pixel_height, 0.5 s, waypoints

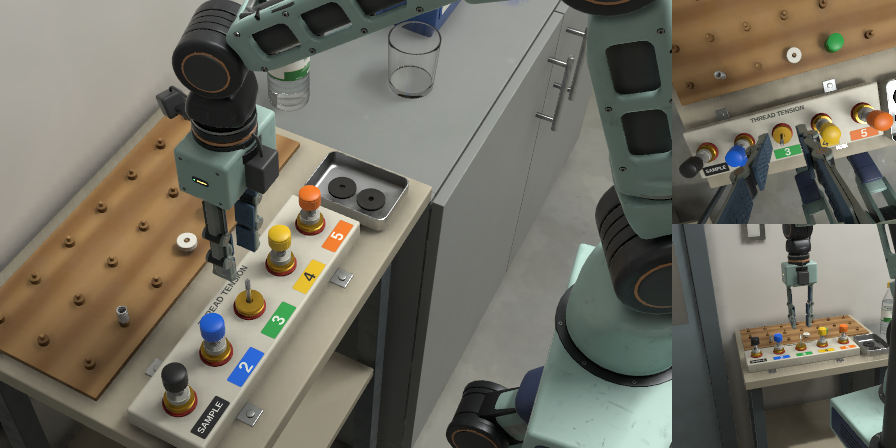R -103 842 693, -1 100 0, 47 0 88, 36. Camera 961, 1 76 65, 100 -1 0

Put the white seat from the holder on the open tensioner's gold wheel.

R186206099500500500500
